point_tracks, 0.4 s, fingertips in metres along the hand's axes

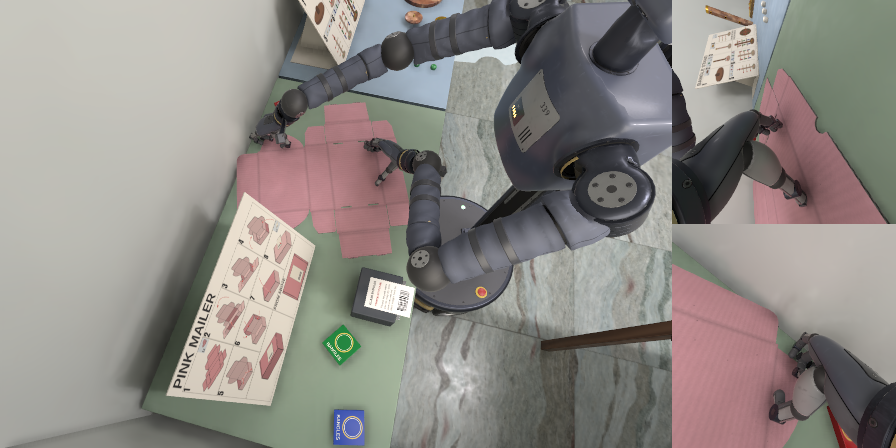R -201 -250 1156, 8 40 91, -97 -16 16, 35, tips 16 15 107, 15 87 108, 6 43 74, -10 40 66, -22 39 60. L 123 -184 1119, -59 34 73, 10 93 -35, 96, tips 14 15 122, 19 -105 124, 4 -106 125, -12 -107 122, -28 -104 102. Base. Camera 973, 1 -39 -92
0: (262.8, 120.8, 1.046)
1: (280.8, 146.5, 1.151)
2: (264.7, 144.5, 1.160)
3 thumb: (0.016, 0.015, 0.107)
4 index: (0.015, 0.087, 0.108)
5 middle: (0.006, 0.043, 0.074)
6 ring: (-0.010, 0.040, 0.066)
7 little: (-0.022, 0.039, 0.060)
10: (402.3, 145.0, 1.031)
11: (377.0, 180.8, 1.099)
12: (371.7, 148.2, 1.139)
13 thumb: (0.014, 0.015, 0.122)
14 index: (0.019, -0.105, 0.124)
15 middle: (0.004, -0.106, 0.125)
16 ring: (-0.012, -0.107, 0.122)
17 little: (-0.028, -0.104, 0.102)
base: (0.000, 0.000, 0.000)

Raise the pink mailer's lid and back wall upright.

0: (263.7, 120.7, 1.047)
1: (279.9, 146.1, 1.152)
2: (268.1, 144.7, 1.159)
4 index: (0.017, 0.071, 0.107)
5 middle: (0.006, 0.043, 0.073)
6 ring: (-0.010, 0.040, 0.065)
7 little: (-0.021, 0.039, 0.060)
10: (398.6, 148.8, 1.047)
11: (374.5, 183.9, 1.114)
12: (369.4, 153.8, 1.156)
13 thumb: (0.026, 0.006, 0.125)
14 index: (0.032, -0.107, 0.124)
